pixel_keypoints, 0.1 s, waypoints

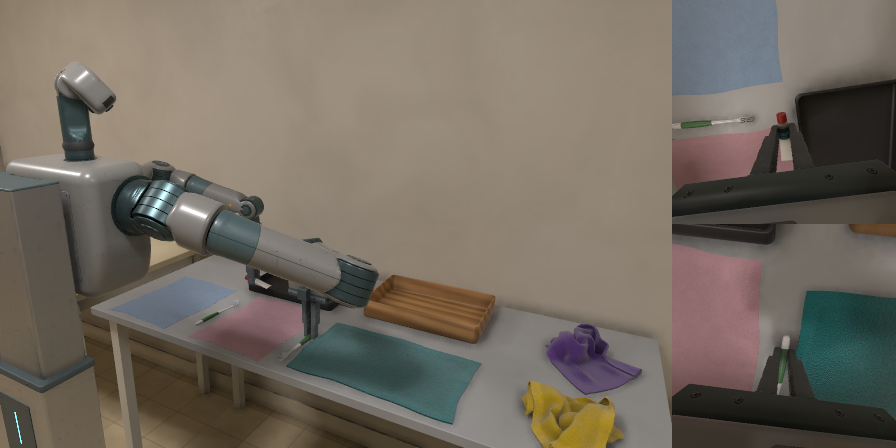R -74 324 1438, -1 96 29, 85 16 -50, 14. L -287 193 1690, -1 96 28, 49 -24 84, 19. Base. Camera 1532, 1 -96 -28

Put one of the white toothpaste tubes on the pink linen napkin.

R474606500471659499478663502 L421541465425589463420593468 B501500500
